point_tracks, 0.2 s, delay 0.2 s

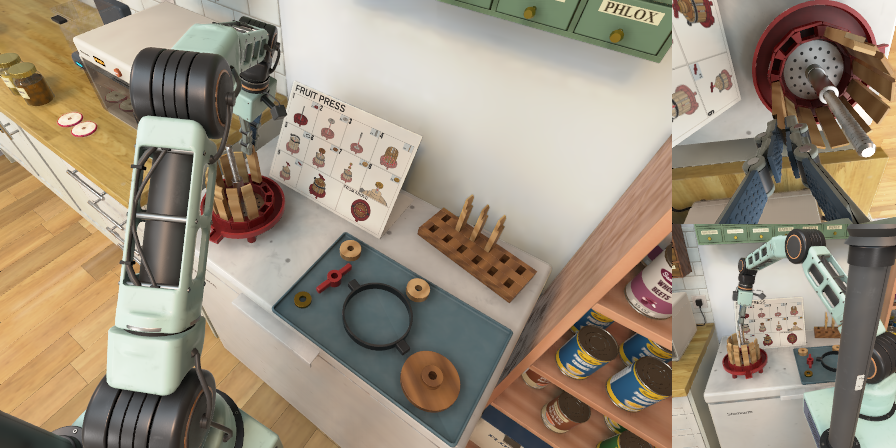R -211 -193 963, -22 53 82, -46 68 -57, 6. Base. Camera 815, 1 -64 -77
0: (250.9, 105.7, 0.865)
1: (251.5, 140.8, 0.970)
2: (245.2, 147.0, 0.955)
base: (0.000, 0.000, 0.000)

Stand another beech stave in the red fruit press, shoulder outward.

0: (252.2, 113.4, 0.881)
1: (252.0, 147.8, 0.985)
2: (247.2, 152.5, 0.974)
